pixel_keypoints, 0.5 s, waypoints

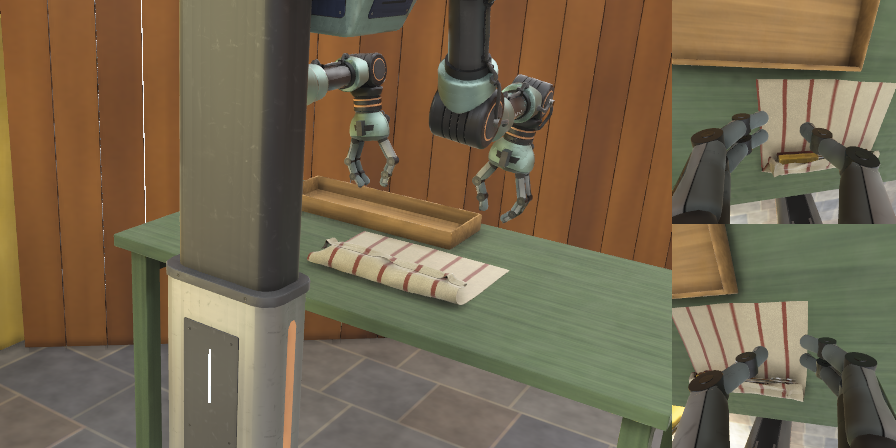R 319 -31 1689, -19 89 41, 81 38 -44, 35, tips 0 -26 145, 12 26 147, -12 25 147. L 80 -97 1833, 8 96 25, 83 7 -55, 34, tips 0 26 145, 12 -25 147, -12 -25 147. Base. Camera 660, 6 -94 -34

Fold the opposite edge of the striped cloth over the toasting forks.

R669447521641519520668535519t500500500i500501500m500500500 L533401516547483517523479518t500500500i500500500m500499500 B500500500
